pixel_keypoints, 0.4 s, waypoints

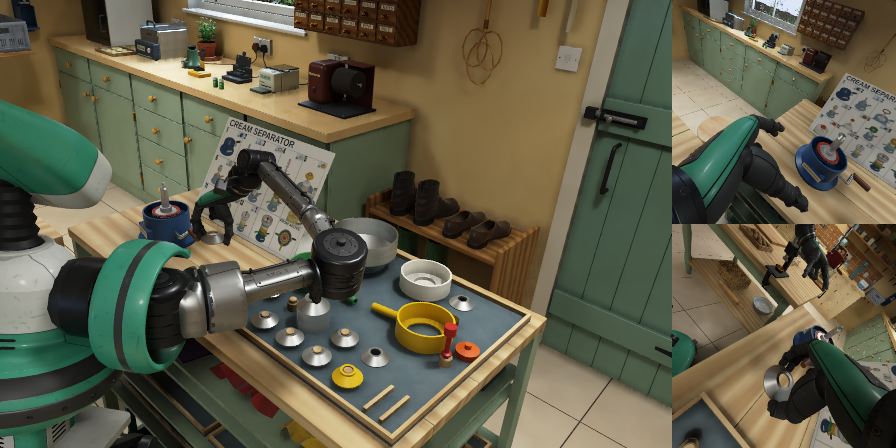R -277 28 1256, -6 90 43, -90 -24 36, 52, tips 15 13 124, 23 80 126, 6 80 125, -10 41 61, -21 40 55. L -633 -92 1366, 78 49 38, 14 45 -88, 96, tips 15 12 123, 23 -106 124, 6 -106 125, -10 -40 66, -21 -39 60. Base. Camera 738, 5 -89 -45

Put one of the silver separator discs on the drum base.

R347388561355465554346452564t500504501i500497500m500498500r500500501l501500500 L196404500t500500500i499500500m500500500r500500500l501500500 B500500500
